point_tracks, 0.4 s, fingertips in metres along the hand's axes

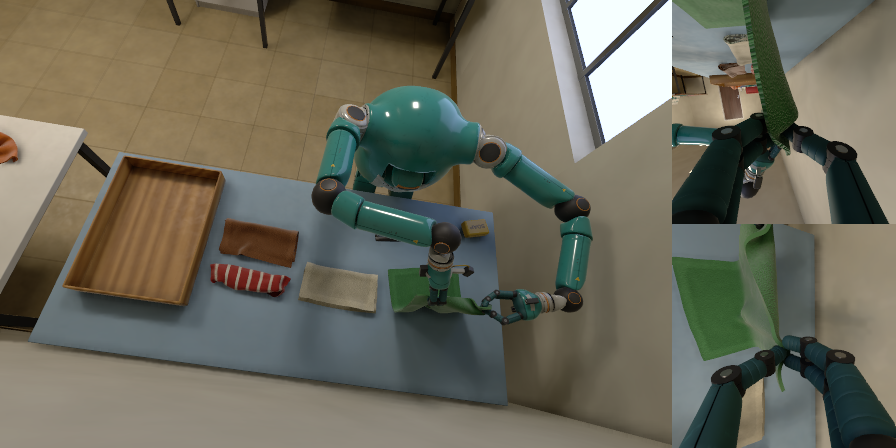R 273 203 856, 11 73 67, -6 68 -73, 0, tips 0 -6 143, 12 6 145, -12 6 145. L 446 251 911, -99 13 5, 8 86 -50, 0, tips 0 6 143, 12 -7 145, -12 -7 145. Base. Camera 1117, 10 -37 -92
0: (437.7, 268.7, 0.775)
1: (432.2, 292.8, 0.863)
2: (433.4, 299.0, 0.849)
3 thumb: (0.000, -0.006, 0.143)
4 index: (0.012, 0.006, 0.145)
5 middle: (-0.012, 0.006, 0.145)
10: (526.7, 303.2, 0.905)
11: (486.4, 311.2, 0.906)
12: (484.2, 304.4, 0.916)
13 thumb: (0.000, 0.006, 0.143)
14 index: (0.012, -0.007, 0.145)
15 middle: (-0.012, -0.007, 0.145)
base: (0.000, 0.000, 0.000)

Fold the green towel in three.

0: (432.3, 285.4, 0.796)
1: (427.6, 307.5, 0.884)
2: (428.8, 313.7, 0.869)
3 thumb: (0.000, 0.006, 0.137)
4 index: (0.012, -0.003, 0.141)
5 middle: (-0.012, -0.003, 0.140)
10: (519.5, 315.7, 0.926)
11: (480.7, 324.9, 0.926)
12: (478.4, 318.1, 0.936)
13 thumb: (0.000, -0.009, 0.135)
14 index: (0.012, 0.006, 0.139)
15 middle: (-0.012, 0.006, 0.139)
